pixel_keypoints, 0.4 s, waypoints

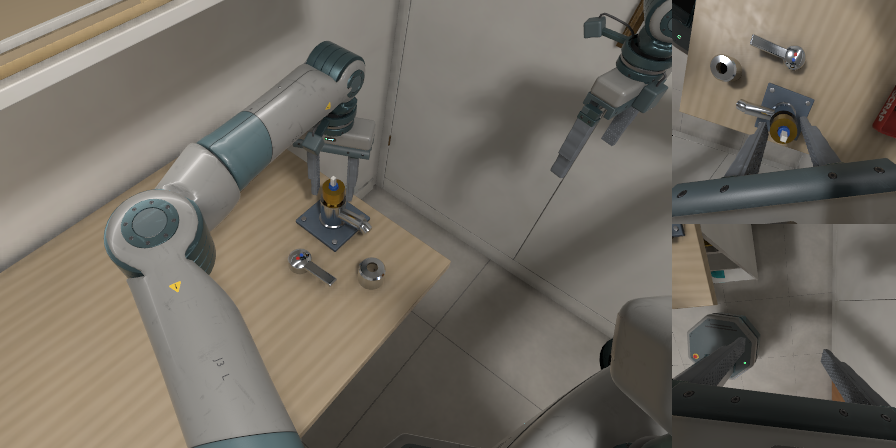R 432 -124 803, -2 59 81, 82 -45 35, 128. L -6 -64 875, -2 59 81, -97 -19 12, 54. Base. Camera 771, 2 -59 -81

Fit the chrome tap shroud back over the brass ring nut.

R783307500 L508380442480449447531457451 B500500500
